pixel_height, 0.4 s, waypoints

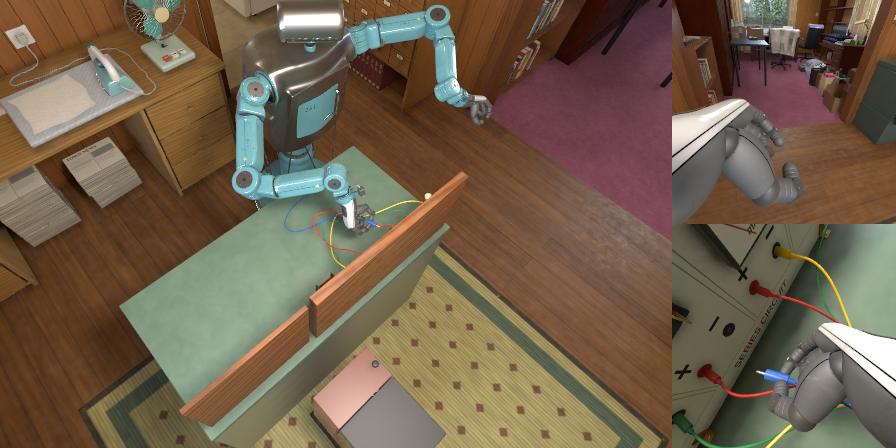R 172 1175 711, 83 54 11, -37 69 -63, 1, tips 17 35 106, 18 56 109, 6 45 63. L 622 1134 1152, 52 71 -47, -68 1 -73, 14, tips 17 -26 107, 17 -68 108, 6 -43 75. Base. Camera 1294, 4 86 51, 100 -4 0

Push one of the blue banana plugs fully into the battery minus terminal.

R379236109510528494499t501511495i502489493m500500500 L484121160500500500501t500500500i500500500m500500499 B500500500
